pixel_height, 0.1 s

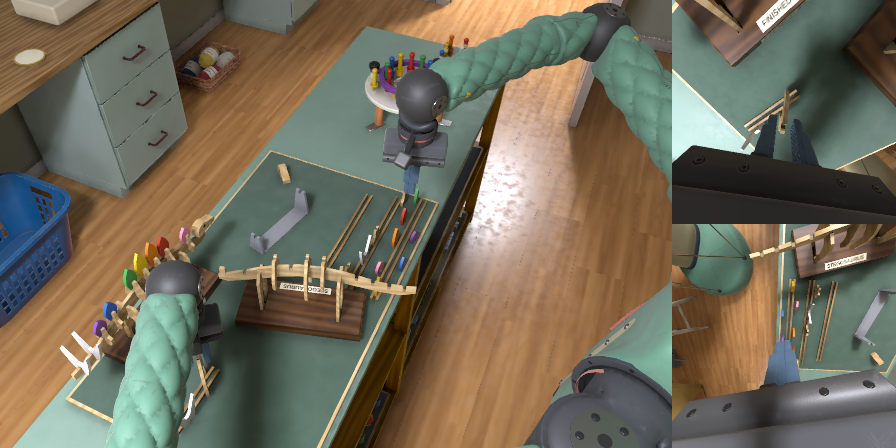R 143 794 833, 0 100 0, -99 0 15, 0. L -247 953 553, 0 100 0, 96 0 28, 20. Camera 1069, 0 73 68, 100 0 0

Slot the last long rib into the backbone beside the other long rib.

R409185275 L197358108499499500500
